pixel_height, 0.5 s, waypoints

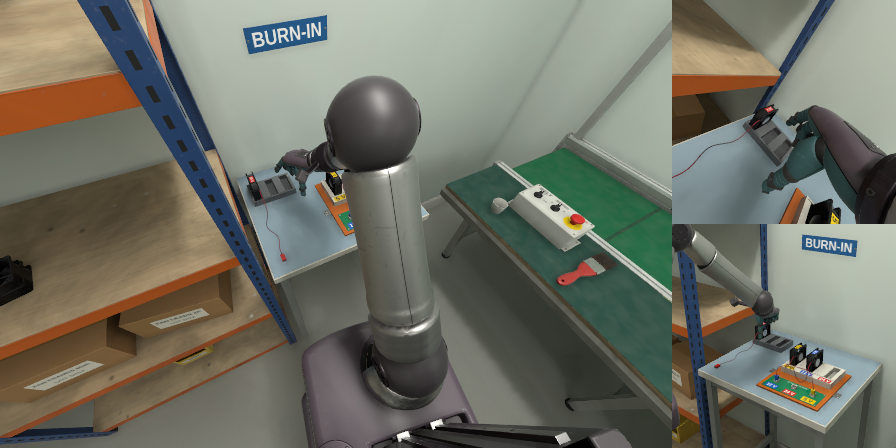R -140 568 583, -29 95 9, -75 -28 60, 67, tips 15 -9 124, 15 103 125, 6 43 74, -10 40 66, -21 39 59. Base. Camera 707, 0 80 59, 100 0 0

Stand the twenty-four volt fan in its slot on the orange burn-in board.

R248170120445542516500t500500500i501500500m500500500r500500500l500500499 B500500500
